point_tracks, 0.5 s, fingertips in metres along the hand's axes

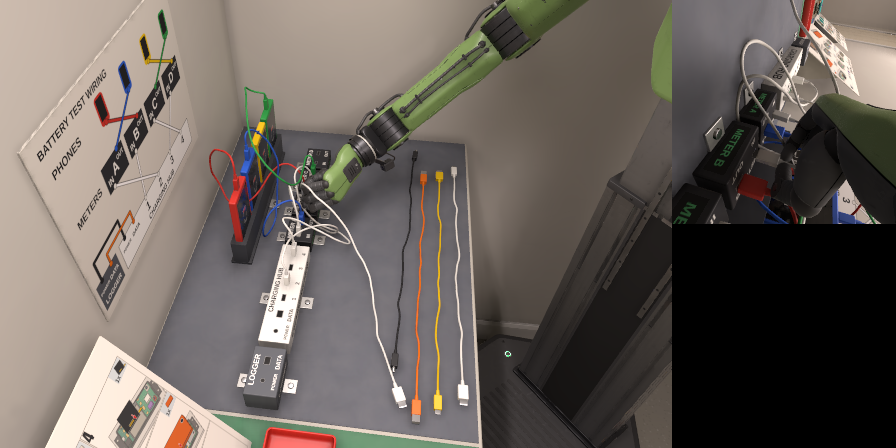R -72 -53 1097, -89 26 36, -9 70 -71, 0, tips 17 35 107, 19 53 108, 6 43 68, -10 40 60. Base. Camera 824, 0 -69 -73
0: (353.5, 178.5, 1.053)
1: (299.2, 192.8, 1.104)
2: (297.8, 199.5, 1.089)
3 thumb: (0.017, 0.035, 0.107)
4 index: (0.019, 0.053, 0.108)
5 middle: (0.006, 0.043, 0.068)
6 ring: (-0.010, 0.040, 0.060)
base: (0.000, 0.000, 0.000)

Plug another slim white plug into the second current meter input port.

0: (355.1, 179.4, 1.053)
1: (300.7, 193.7, 1.104)
2: (299.4, 200.4, 1.090)
3 thumb: (0.018, 0.041, 0.104)
4 index: (0.020, 0.047, 0.105)
5 middle: (0.007, 0.043, 0.064)
6 ring: (-0.010, 0.042, 0.056)
